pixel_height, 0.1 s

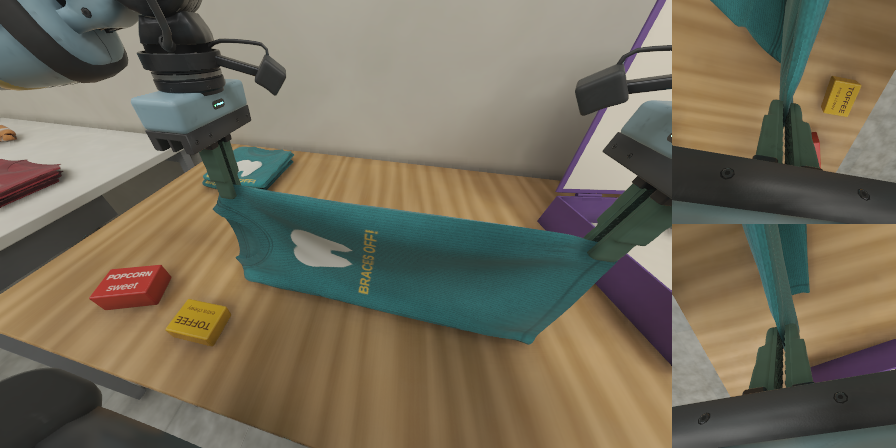R 276 170 157, 0 100 0, 25 0 97, 5. L -149 171 267, 0 100 -1, -24 -1 -97, 5. Base. Head 15 42. Camera 359, 0 67 74, 100 0 0

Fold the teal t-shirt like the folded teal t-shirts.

R603243190500500500501 L230186189500500500501 B500500500
